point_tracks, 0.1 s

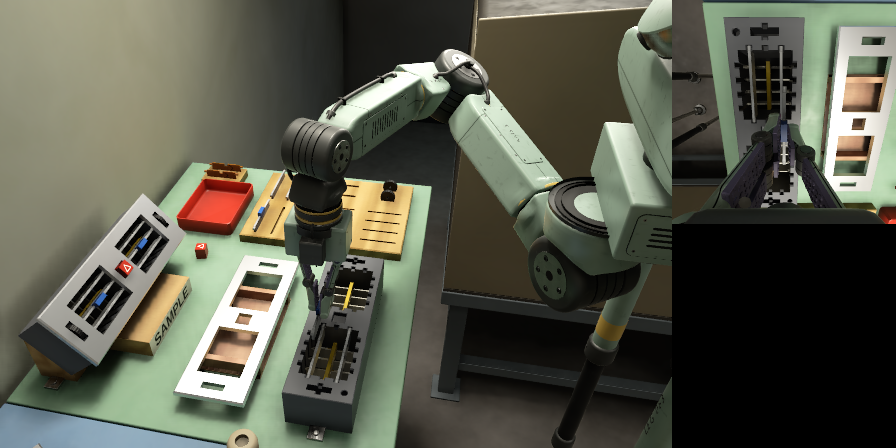R -23 111 852, 0 83 56, -98 -12 17, 7. Base. Camera 706, -2 -80 -61
0: (318.0, 231.9, 0.785)
1: (328.1, 299.8, 0.850)
2: (310.4, 297.2, 0.855)
base: (0.000, 0.000, 0.000)

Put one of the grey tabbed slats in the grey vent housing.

0: (325.1, 252.6, 0.757)
1: (332.7, 321.4, 0.821)
2: (319.0, 319.4, 0.825)
